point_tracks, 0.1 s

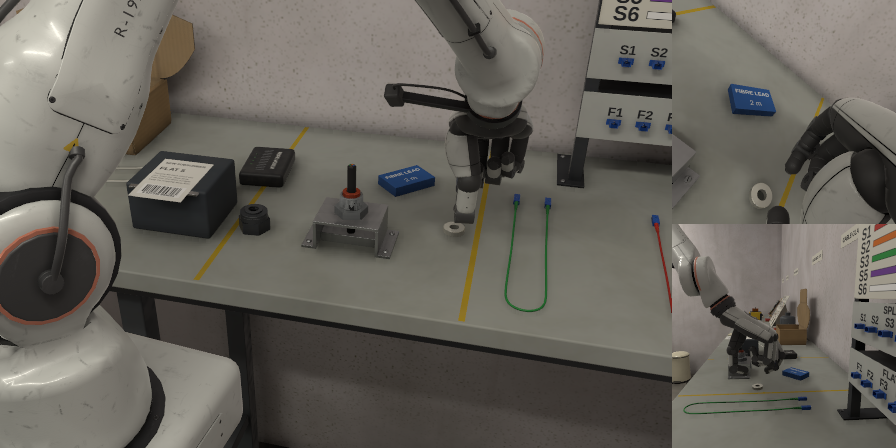R 176 -23 1048, 0 86 51, 17 -50 85, 24, tips 23 35 155, 24 98 156, 9 62 105, -14 57 94, -30 56 84. Camera 1418, 0 -86 -51
0: (469.8, 126.1, 0.987)
1: (461.4, 213.8, 1.029)
2: (462.4, 198.6, 1.067)
3: (0.023, 0.035, 0.155)
4: (0.024, 0.098, 0.156)
5: (0.009, 0.062, 0.105)
6: (-0.014, 0.057, 0.094)
7: (-0.030, 0.056, 0.084)

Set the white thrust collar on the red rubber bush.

0: (469.1, 127.8, 0.989)
1: (460.7, 215.3, 1.031)
2: (461.7, 199.8, 1.069)
3: (0.024, 0.035, 0.155)
4: (0.023, 0.098, 0.157)
